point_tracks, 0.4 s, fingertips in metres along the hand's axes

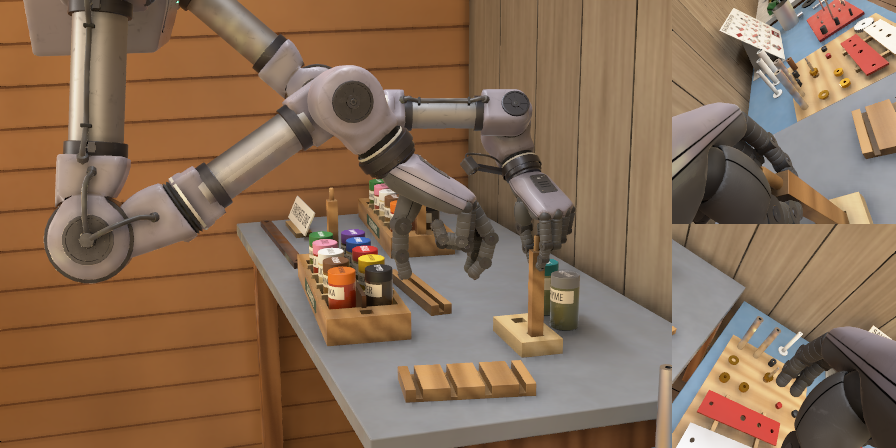R 118 48 1120, 3 97 24, 100 -5 8, 63, tips 14 8 124, 24 85 125, 5 85 126, -11 40 66, -27 38 59. L 321 57 1555, 4 98 21, -46 -17 87, 5, tips 13 -32 124, 22 -60 125, 5 -44 67, -12 -41 59, -27 -38 54. Base. Camera 588, -3 -97 -24
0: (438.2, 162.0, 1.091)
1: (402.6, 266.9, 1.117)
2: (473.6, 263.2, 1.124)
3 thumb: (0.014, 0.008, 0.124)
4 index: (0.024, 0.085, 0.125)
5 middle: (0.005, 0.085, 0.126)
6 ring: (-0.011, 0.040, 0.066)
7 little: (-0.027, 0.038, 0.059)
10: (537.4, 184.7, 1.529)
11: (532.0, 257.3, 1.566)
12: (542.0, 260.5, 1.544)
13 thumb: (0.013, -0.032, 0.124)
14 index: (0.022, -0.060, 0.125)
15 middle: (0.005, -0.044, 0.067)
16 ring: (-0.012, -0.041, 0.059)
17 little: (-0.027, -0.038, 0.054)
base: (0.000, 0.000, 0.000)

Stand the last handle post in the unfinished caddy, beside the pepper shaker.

0: (438.3, 162.0, 1.091)
1: (402.4, 266.9, 1.117)
2: (474.0, 263.1, 1.124)
3 thumb: (0.015, 0.008, 0.124)
6 ring: (-0.012, 0.040, 0.066)
10: (520.5, 160.2, 1.527)
11: (516.4, 233.9, 1.561)
12: (524.3, 236.2, 1.544)
13 thumb: (0.018, -0.052, 0.117)
14 index: (0.020, -0.042, 0.117)
15 middle: (0.005, -0.044, 0.063)
16 ring: (-0.012, -0.042, 0.056)
17 little: (-0.027, -0.039, 0.052)
